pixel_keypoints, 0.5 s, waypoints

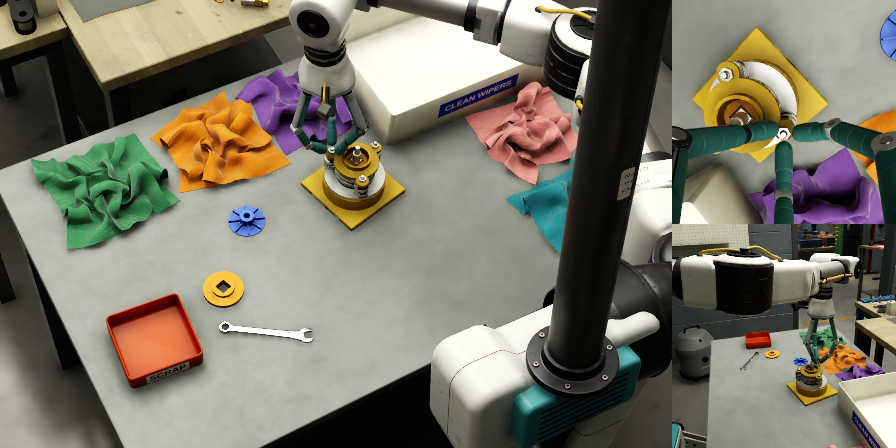R -7 -123 1759, 4 59 80, -85 -40 34, 12, tips 0 -12 199, 9 10 199, -10 5 199. Base. Camera 1468, 6 -57 -82

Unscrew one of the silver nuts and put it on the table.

R491302499505388499485375500t500500500i502498500m498502500 B500500500
